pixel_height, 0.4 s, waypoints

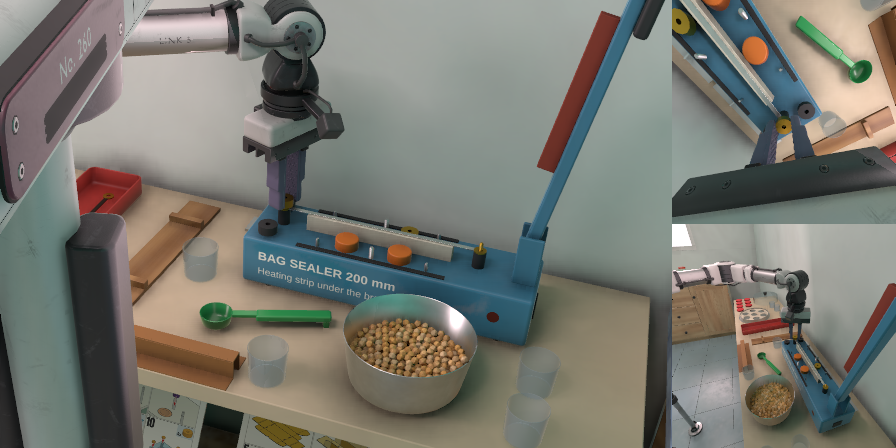R -25 598 1042, 0 100 0, -64 0 -77, 20. Base. Camera 710, 3 52 85, 100 -7 0

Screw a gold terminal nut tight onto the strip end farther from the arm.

R284193112500603501489 B500500500
